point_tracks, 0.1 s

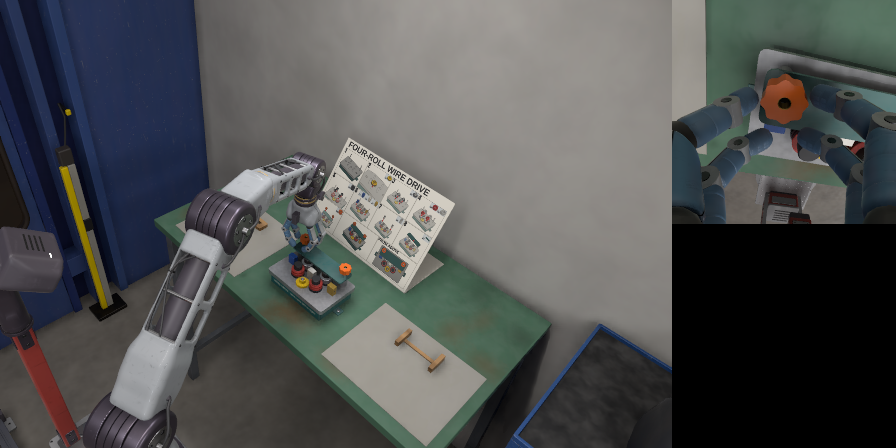R -96 50 1530, -9 75 65, 86 39 -33, 38, tips 18 -26 146, 18 28 147, -18 18 145, -18 -18 145. Base. Camera 1156, 9 -75 -65
0: (303.5, 208.3, 1.452)
1: (293.0, 236.6, 1.540)
2: (310.0, 244.8, 1.521)
3: (0.018, -0.026, 0.146)
4: (0.018, 0.028, 0.147)
5: (-0.018, 0.018, 0.145)
6: (-0.018, -0.018, 0.145)
base: (0.000, 0.000, 0.000)

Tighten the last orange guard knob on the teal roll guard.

0: (306.9, 209.1, 1.451)
1: (294.4, 240.6, 1.528)
2: (314.9, 242.3, 1.530)
3: (0.018, -0.027, 0.146)
4: (0.018, 0.027, 0.147)
5: (-0.018, 0.025, 0.146)
6: (-0.018, -0.024, 0.146)
